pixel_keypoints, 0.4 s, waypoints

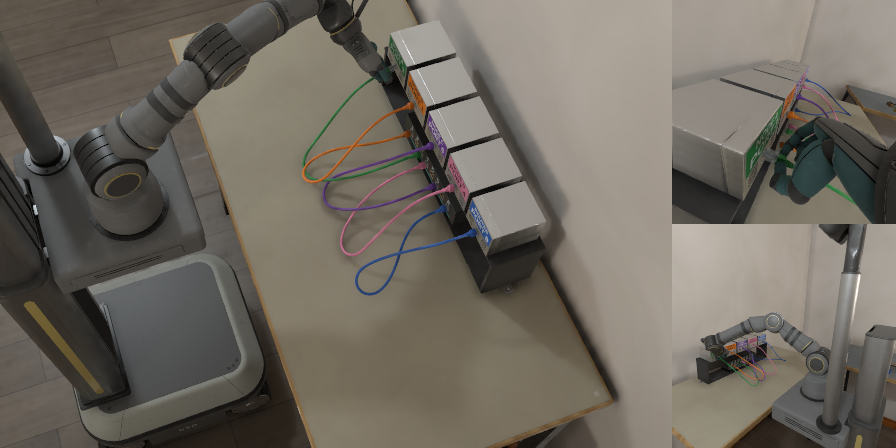R 104 -303 1731, 50 26 83, 28 86 -44, 2, tips 13 28 91, 16 48 93, 5 37 53. Base. Camera 2351, 2 -45 -89

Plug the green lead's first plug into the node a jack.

R527228498550271498551280499t507527480i507474473m500500500 B500500500
